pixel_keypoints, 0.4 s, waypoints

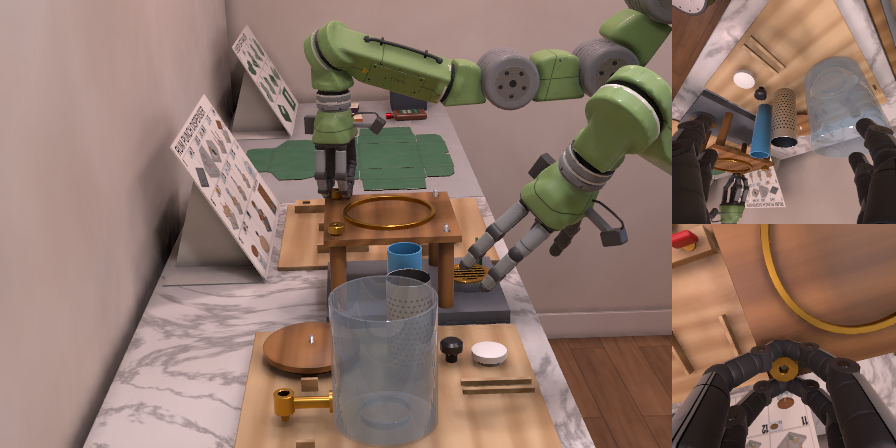R 2 -59 1665, 4 94 35, -26 35 -90, 0, tips 19 -6 146, 18 4 147, -18 5 146, -18 -2 145. L 225 38 1178, -37 64 67, -71 27 -65, 126, tips 18 74 146, 18 -74 147, -18 -74 147, -18 74 146. Base. Camera 697, -4 -94 -35

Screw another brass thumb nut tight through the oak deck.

R498350500505447496495449503t500527483i500463473m500465476r500534475 L727448500642570499709519500t500499501i500500500m500500500r500500500 B500499500
